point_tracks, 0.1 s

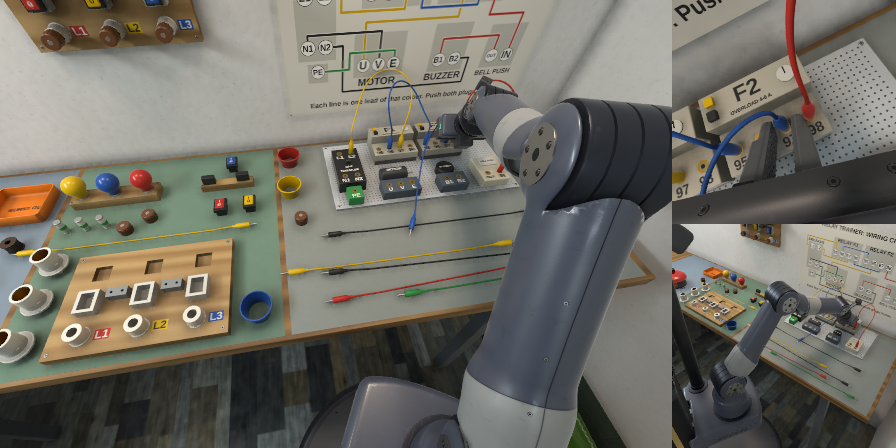R 290 -222 786, 2 -4 100, 100 2 -2, 17. Base. Head 20 52. Camera 545, 0 -61 -79
0: (467.3, 123.2, 0.666)
1: (440.7, 136.4, 0.786)
2: (455.1, 136.5, 0.786)
base: (0.000, 0.000, 0.000)
head: (0.347, 0.908)

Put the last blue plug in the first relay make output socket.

0: (467.9, 122.4, 0.662)
1: (441.1, 135.8, 0.782)
2: (455.7, 136.0, 0.781)
